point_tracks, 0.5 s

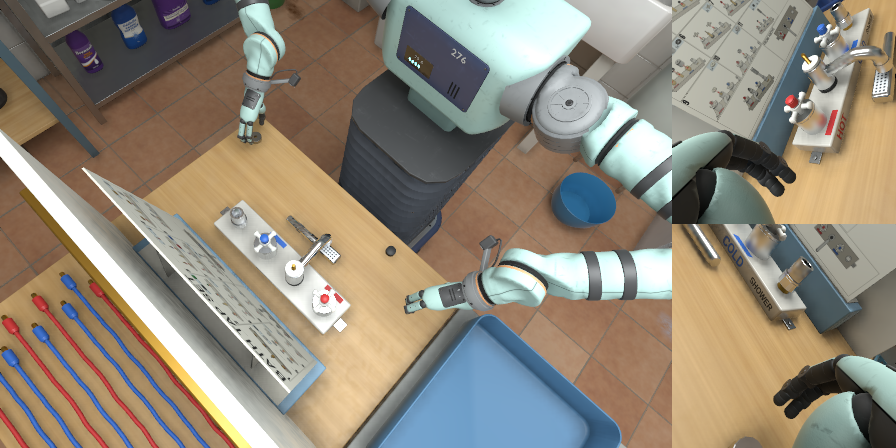R -205 -236 979, -9 38 92, -44 81 -38, 50, tips 13 8 105, 20 71 106, 5 70 105. L 173 152 744, -9 38 92, 97 -16 16, 45, tips 12 -11 104, 20 -68 105, 5 -68 105. Base. Camera 881, 9 -38 -92
0: (248.4, 97.6, 0.869)
1: (261.2, 119.9, 0.992)
2: (246.8, 139.8, 0.966)
3: (0.013, 0.008, 0.105)
4: (0.020, 0.071, 0.106)
5: (0.005, 0.070, 0.105)
10: (446.8, 288.3, 0.633)
11: (440.5, 299.0, 0.749)
12: (408.8, 305.5, 0.739)
13: (0.012, -0.011, 0.104)
14: (0.020, -0.068, 0.105)
15: (0.005, -0.068, 0.105)
base: (0.000, 0.000, 0.000)

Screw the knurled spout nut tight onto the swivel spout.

0: (248.0, 98.2, 0.884)
1: (260.6, 120.1, 1.008)
2: (246.5, 139.6, 0.982)
3: (0.013, 0.010, 0.105)
4: (0.020, 0.070, 0.106)
5: (0.005, 0.069, 0.105)
10: (444.9, 286.6, 0.633)
11: (439.1, 297.5, 0.749)
12: (407.1, 304.1, 0.739)
14: (0.021, -0.069, 0.105)
15: (0.005, -0.068, 0.106)
